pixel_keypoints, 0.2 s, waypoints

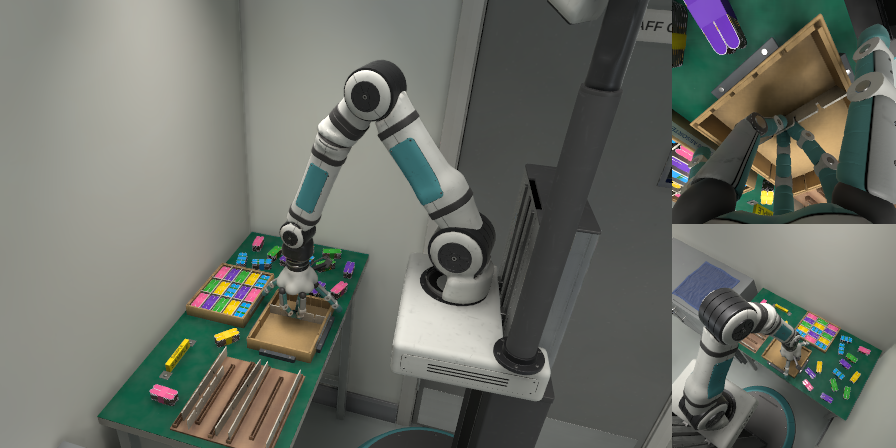R -103 232 1354, -5 86 51, -27 48 -83, 3, tips 0 -7 146, 106 -35 136, 7 8 147, -7 8 147, -105 -34 135. Base. Camera 917, 4 -86 -51

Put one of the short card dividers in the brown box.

R461574500461625497459631502t500499500i500500499m500499500r500499500l499500500 B500500500
